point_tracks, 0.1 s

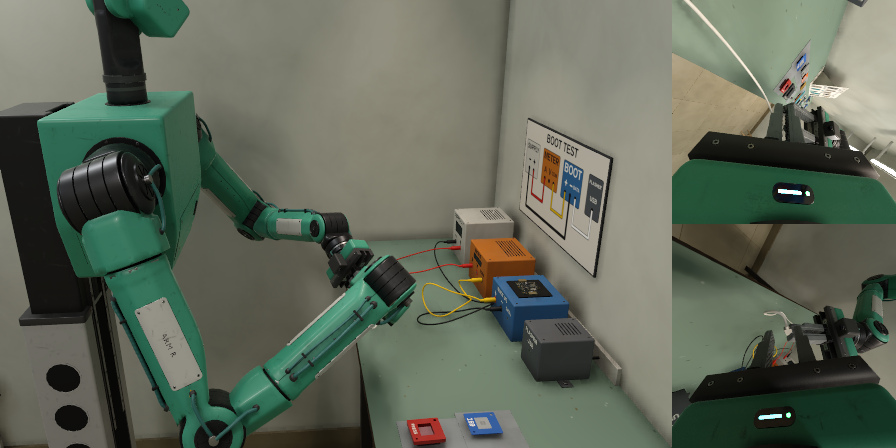R 71 166 1203, -9 32 94, -74 -65 15, 30. L 68 157 1252, 40 71 -58, 49 -70 -52, 6. Base. Camera 1530, -2 -94 -34
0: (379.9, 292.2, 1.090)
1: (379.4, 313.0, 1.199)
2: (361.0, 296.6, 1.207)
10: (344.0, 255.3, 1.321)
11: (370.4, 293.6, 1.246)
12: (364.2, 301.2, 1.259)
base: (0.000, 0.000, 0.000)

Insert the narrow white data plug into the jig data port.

0: (379.6, 292.0, 1.093)
1: (378.9, 312.5, 1.203)
2: (360.4, 296.3, 1.210)
10: (344.0, 255.3, 1.322)
11: (369.8, 294.4, 1.247)
12: (364.9, 300.4, 1.257)
